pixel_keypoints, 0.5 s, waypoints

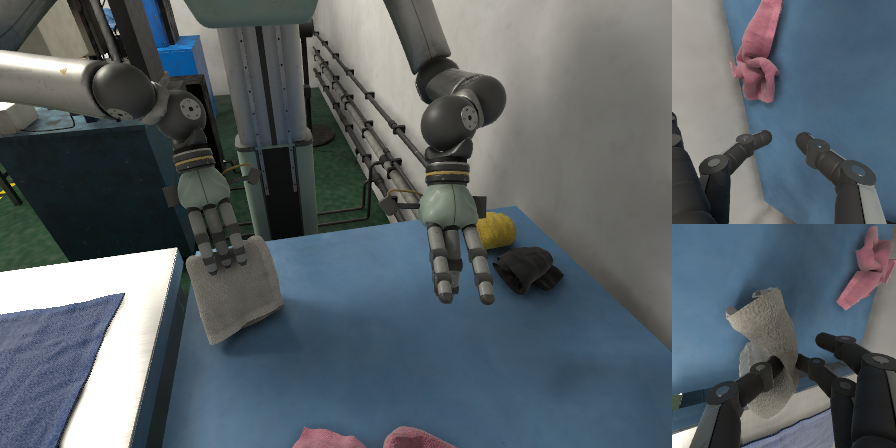R -187 53 579, 25 96 16, 35 7 -93, 7, tips 0 -9 144, 23 41 146, 0 15 148, -23 41 146. L 154 91 491, -2 100 1, 7 -1 100, 24, tips 0 22 145, 23 -103 129, 0 -20 146, -23 -102 129. Base. Camera 1378, -2 -78 -62

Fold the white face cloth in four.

R357439369384548404387552415t500504498i500500500m500491497r500500500 L609468500603590495610598505t500501500i500500500m500500501r500500500 B500500500
